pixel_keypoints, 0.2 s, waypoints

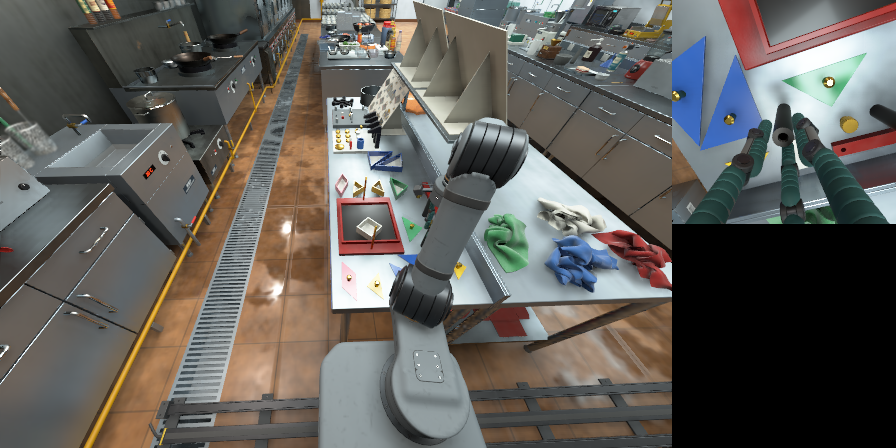R 333 21 781, 0 67 74, -45 -66 60, 31. Base. Camera 1511, 0 -66 -75

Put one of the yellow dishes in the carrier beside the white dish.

R606470500600516496588498504 B500500500
